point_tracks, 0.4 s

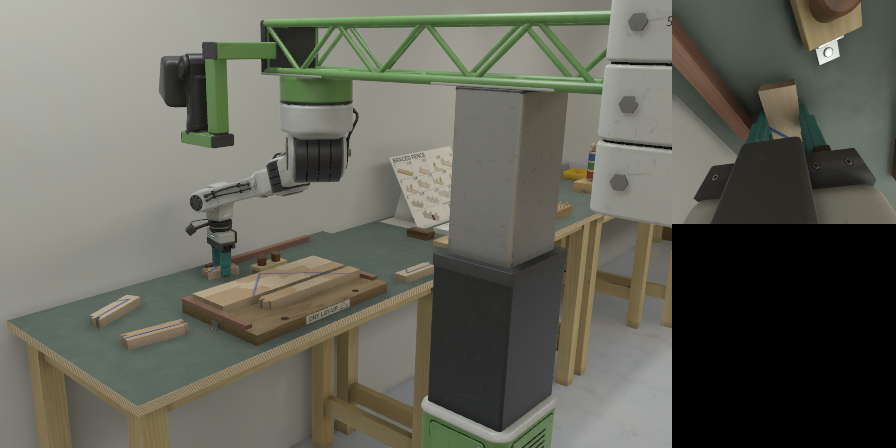R -339 135 2010, -1 96 26, 57 22 -80, 41. Base. Camera 677, 1 -97 -26
0: (219.5, 229.5, 1.978)
1: (216.7, 265.5, 2.034)
2: (225.5, 271.1, 1.986)
base: (0.000, 0.000, 0.000)

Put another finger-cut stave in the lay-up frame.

0: (219.3, 228.3, 1.977)
1: (217.3, 264.8, 2.029)
2: (224.6, 269.5, 1.989)
